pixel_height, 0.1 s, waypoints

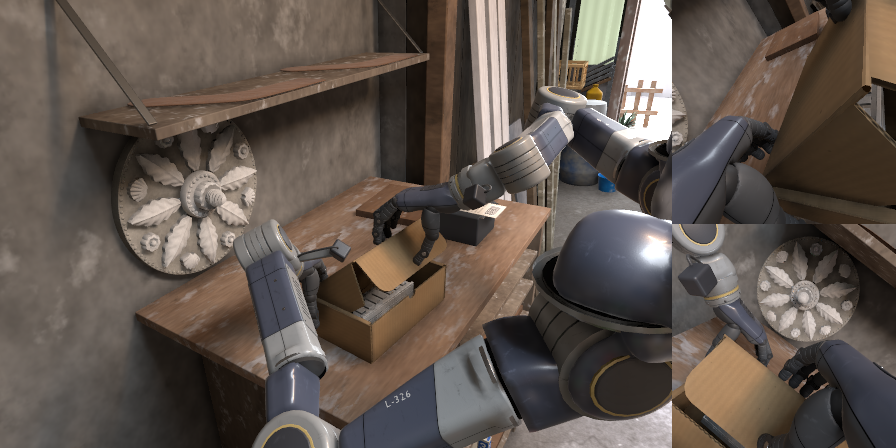R 85 391 730, -34 94 7, -82 -33 46, 59, tips 15 9 124, 21 83 125, 4 82 125, -13 78 122, -28 79 109. L -61 502 740, 16 98 12, -11 14 -98, 88, tips 15 5 124, 21 -99 125, 4 -98 125, -13 -99 122, -28 -98 105. Base. Camera 559, -2 42 91, 100 6 0

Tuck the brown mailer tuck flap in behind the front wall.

R394252153503500506497t499502500i500498500m500499500r500499500l500500500 L317300057500500500501t500501500i500500500m500500500r500500500l500500500 B500500500
